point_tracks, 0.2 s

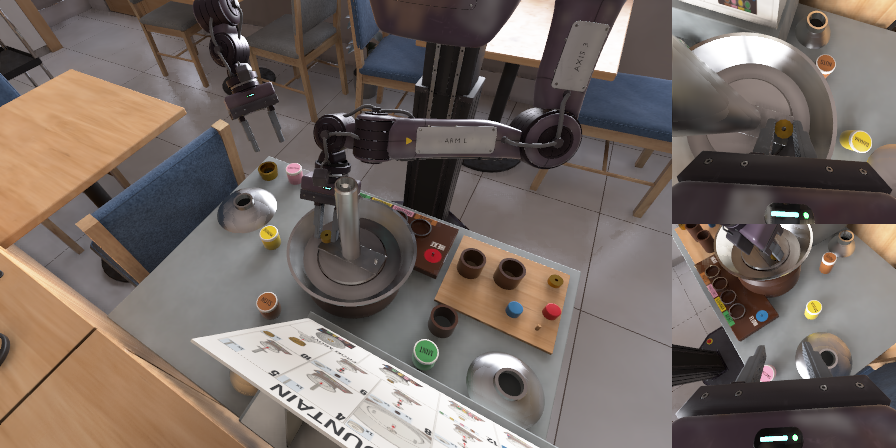R -161 -194 817, 34 89 32, -87 42 -25, 52. L -20 20 723, -10 91 40, -94 -21 26, 25. Base. Camera 1455, -8 -61 -79
0: (245.9, 89.9, 0.779)
1: (281.1, 135.5, 0.826)
2: (252.9, 146.6, 0.808)
10: (330.8, 177.3, 0.675)
11: (315.5, 230.2, 0.729)
12: (335.7, 235.0, 0.717)
base: (0.000, 0.000, 0.000)

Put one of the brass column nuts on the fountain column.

0: (245.7, 92.9, 0.771)
1: (281.2, 138.8, 0.818)
2: (252.8, 150.0, 0.800)
10: (330.9, 177.7, 0.677)
11: (312.8, 229.8, 0.732)
12: (338.8, 235.9, 0.717)
